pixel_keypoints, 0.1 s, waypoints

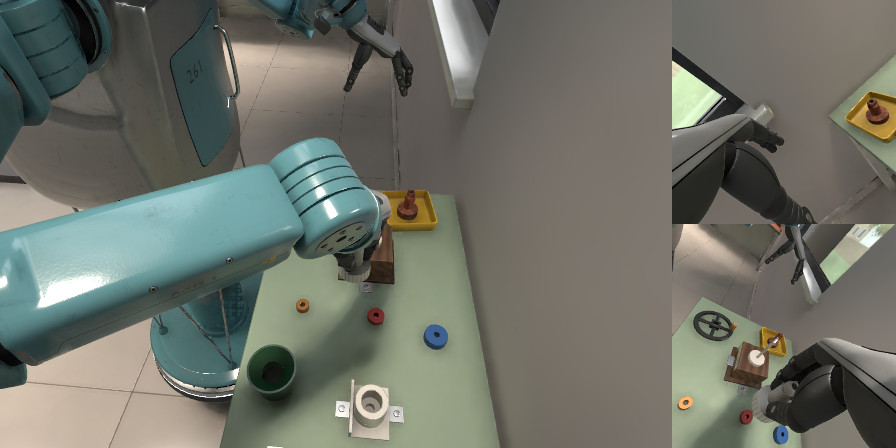R 25 41 493, -2 67 74, 52 -62 58, 11, tips 15 34 124, 24 61 126, 6 60 125. L 83 -284 803, -2 67 74, -100 -7 3, 96, tips 15 12 123, 21 -106 124, 4 -106 125. Base. Camera 1387, 2 -67 -74

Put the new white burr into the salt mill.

R536385558523500556532488540t502515494i498491497m500494497 L545206500 B500500500
